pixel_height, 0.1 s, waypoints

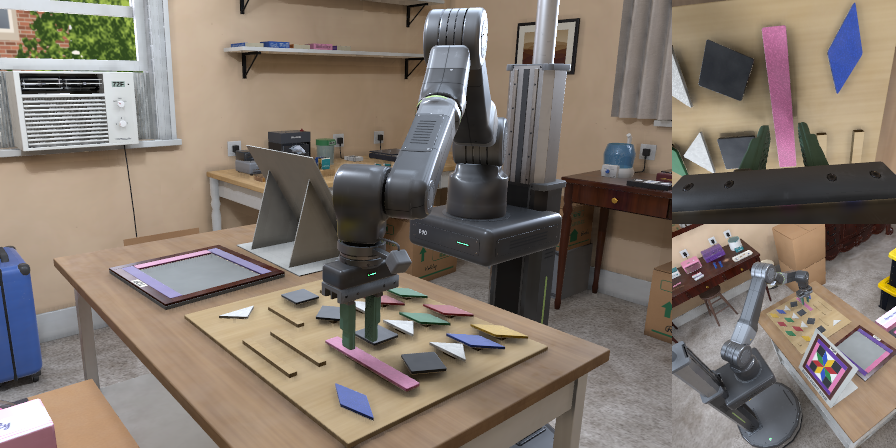R 38 376 788, 0 100 1, -79 0 -61, 33. Base. Camera 428, 0 25 97, 100 0 0

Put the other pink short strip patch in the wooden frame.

R360336051500500500500 B500500500
